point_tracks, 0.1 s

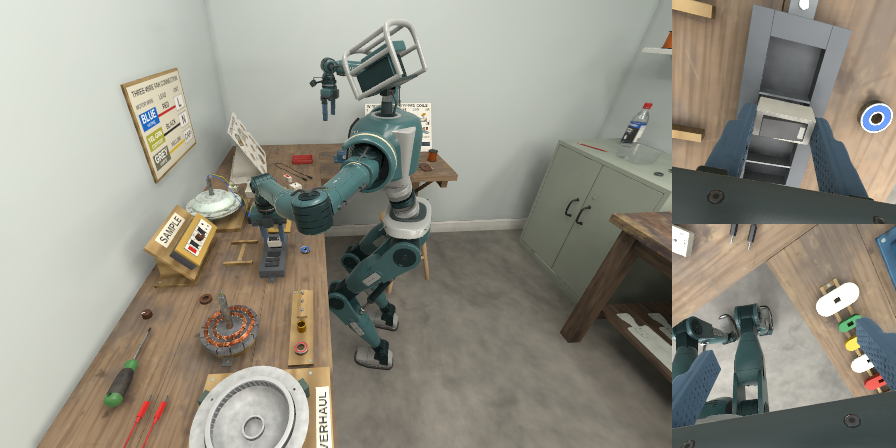R -32 -516 1452, 0 84 54, 28 -52 81, 110. L -212 48 1049, 4 80 60, 100 -7 3, 44. Base. Camera 675, 0 -84 -54
0: (327.9, 86.6, 1.387)
1: (324.1, 117.4, 1.399)
2: (332.2, 110.9, 1.504)
10: (266.9, 207.9, 0.976)
11: (282.3, 236.3, 1.050)
12: (263.5, 237.7, 1.048)
base: (0.000, 0.000, 0.000)

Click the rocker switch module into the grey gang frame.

10: (266.7, 209.9, 0.978)
11: (280.7, 237.8, 1.052)
12: (265.4, 239.0, 1.051)
